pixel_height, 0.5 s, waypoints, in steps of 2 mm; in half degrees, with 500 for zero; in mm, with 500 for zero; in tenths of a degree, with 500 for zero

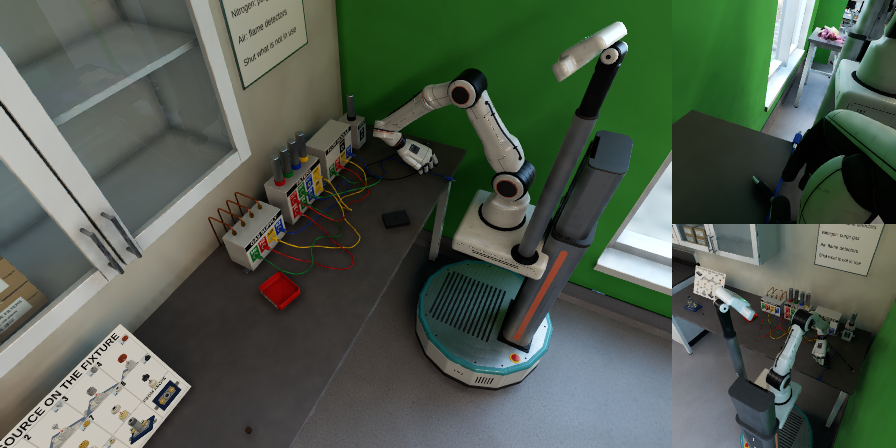R 309 1174 1411, 22 92 33, 85 -1 -53, 9, tips 25 45 154, 25 89 157, 9 62 106, -14 57 94, -30 56 84. Base. Camera 2049, -5 73 68, 100 7 0

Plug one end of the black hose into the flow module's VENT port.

R426168421500500500501t500500500i500499500m500500500r500500500l500500500
